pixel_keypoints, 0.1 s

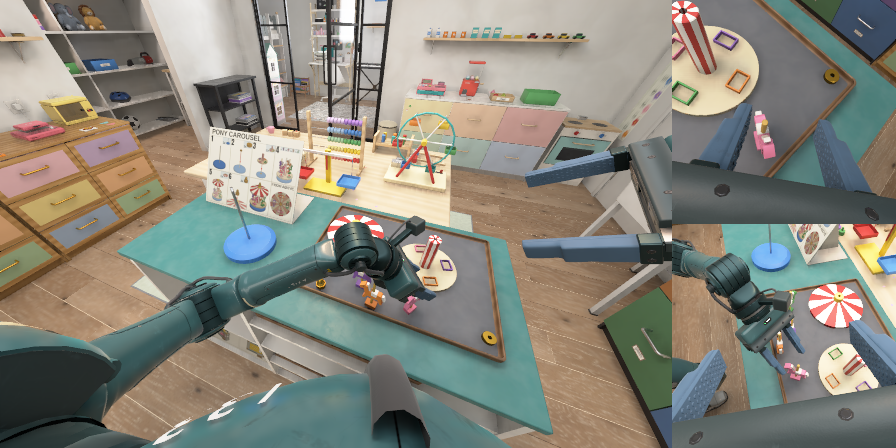R 239 -18 264, -65 12 75, 46 -72 52, 110. L 178 121 471, 71 41 57, 21 65 -73, 56. Base. Camera 559, 0 -75 -66

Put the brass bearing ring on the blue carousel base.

R883437500 L575569508615627487599579491 B500500500
